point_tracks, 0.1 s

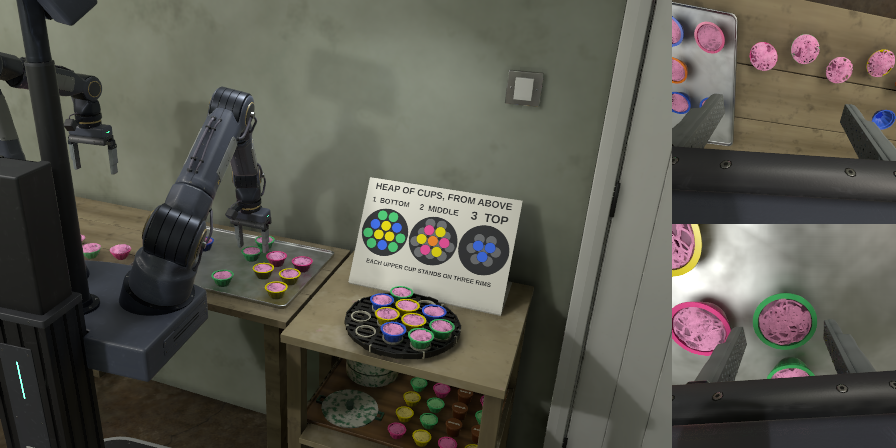R -244 63 1935, 2 88 47, -92 -17 34, 73. L -673 -159 1840, -2 91 40, -95 -14 27, 110. Base. Camera 1644, 2 -91 -41
0: (248.8, 208.0, 1.878)
1: (265.9, 247.2, 1.919)
2: (238.2, 241.5, 1.951)
10: (88.7, 124.2, 1.792)
11: (74.7, 163.4, 1.857)
12: (114.4, 168.7, 1.823)
base: (0.000, 0.000, 0.000)

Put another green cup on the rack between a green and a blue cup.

0: (248.8, 211.4, 1.882)
1: (266.0, 250.4, 1.923)
2: (238.3, 244.7, 1.955)
10: (88.6, 124.2, 1.791)
11: (74.6, 163.4, 1.857)
12: (114.4, 168.7, 1.823)
